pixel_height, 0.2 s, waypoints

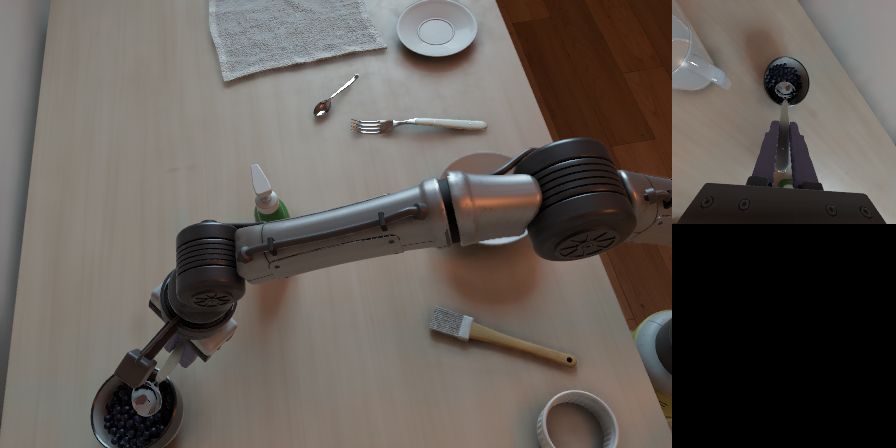R -228 661 204, -39 92 -1, -71 -29 64, 14. Camera 828, -7 88 48, 100 7 0

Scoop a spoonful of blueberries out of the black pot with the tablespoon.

R181354149501501497486
